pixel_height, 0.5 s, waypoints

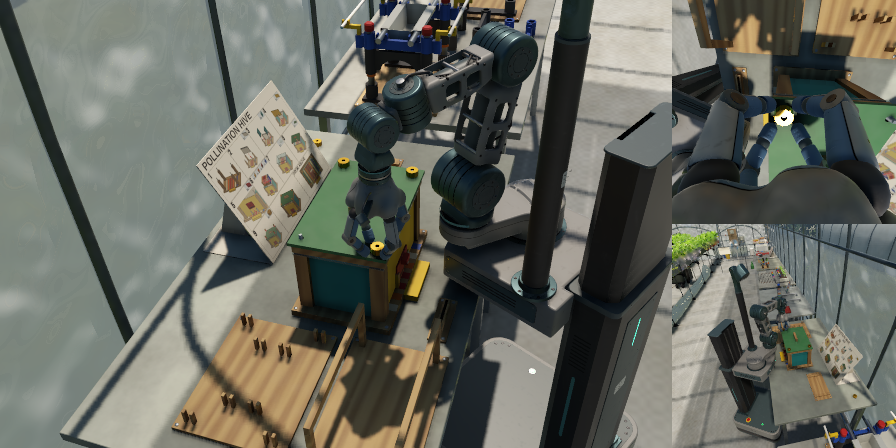R 20 855 1000, -1 100 0, -49 0 87, 36, tips 0 -28 157, 28 0 157, 0 28 157, -28 0 158. Base. Camera 1061, -4 62 78, 100 7 0

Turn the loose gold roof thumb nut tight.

R376242206500366499501t500500500i500500500m500501500r500500500 B500500500
